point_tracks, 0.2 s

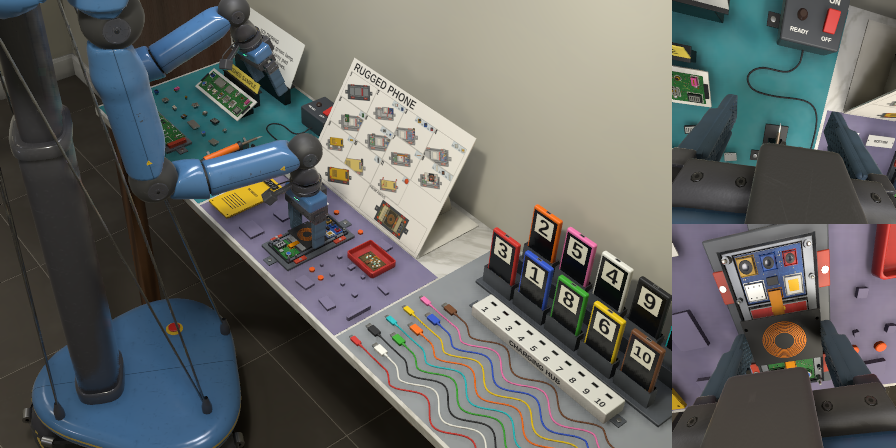R -65 18 2150, 0 76 65, 61 51 -61, 74. L -166 -353 2383, 32 64 70, 60 43 -67, 94. Base. Camera 2235, 0 -76 -65
0: (304.9, 188.8, 2.072)
1: (294.0, 220.2, 2.178)
2: (318.6, 241.7, 2.121)
10: (249.9, 44.0, 2.299)
11: (281.3, 88.9, 2.344)
12: (255.8, 73.9, 2.421)
base: (0.000, 0.000, 0.000)

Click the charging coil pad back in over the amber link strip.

0: (305.1, 190.0, 2.074)
1: (295.3, 222.3, 2.177)
2: (317.4, 241.7, 2.126)
